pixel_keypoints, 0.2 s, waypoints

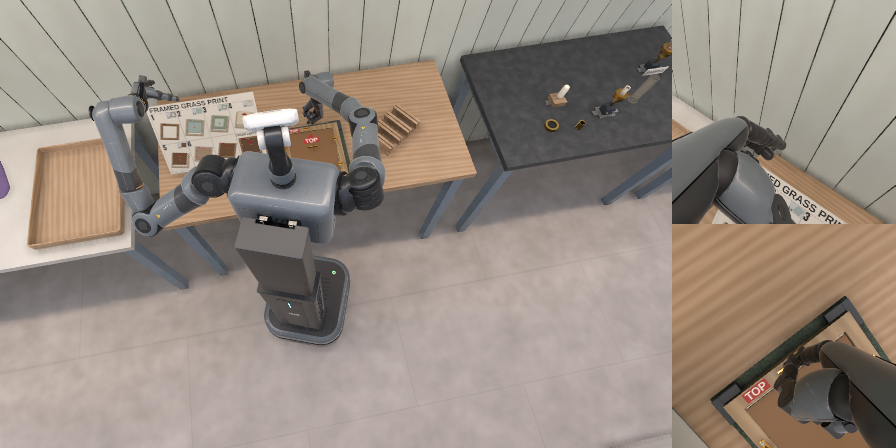R -148 -447 1731, -74 54 39, 52 10 85, 0, tips 35 77 94, 30 110 121, 6 41 65, -13 37 59. L -571 -433 1327, 50 -26 83, 82 46 -34, 96, tips 17 13 122, 29 -106 123, 6 -107 125, -18 -107 121. Base. Camera 1529, 0 -39 -92

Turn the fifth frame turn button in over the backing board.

R481314501460340501463343501t500500500i500500500m500500500r501499500 L293301500339312500315293500 B500500500
